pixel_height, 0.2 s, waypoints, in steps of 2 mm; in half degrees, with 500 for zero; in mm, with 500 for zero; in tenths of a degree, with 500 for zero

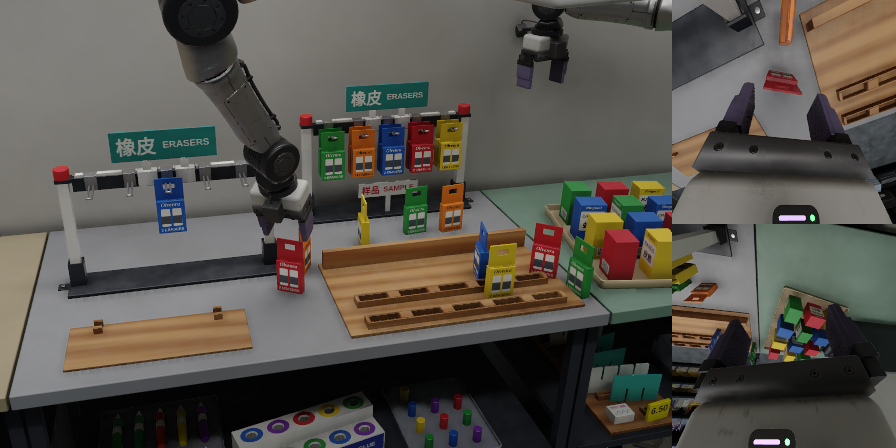R 474 428 1676, -1 100 0, 85 1 53, 94. L -89 592 1227, 11 94 32, 94 0 -33, 66. Base. Camera 1583, 0 43 90, 100 0 0

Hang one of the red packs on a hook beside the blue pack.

R540079578500500500500 L286231491 B500500500
